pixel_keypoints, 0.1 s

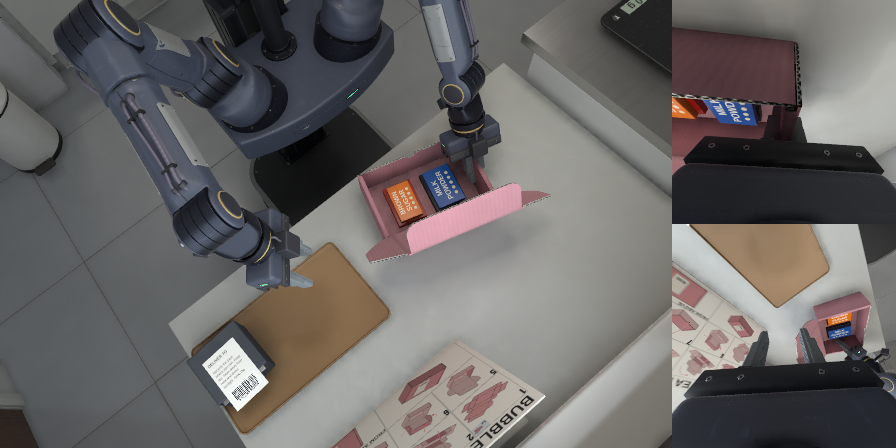R -53 69 837, 49 32 81, -5 -92 40, 44. L 298 -106 1100, 29 70 65, 92 -39 1, 9. Base. Camera 1051, -14 -36 -92

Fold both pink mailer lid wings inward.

R422531500 L614366502628427503621434502 B500500500
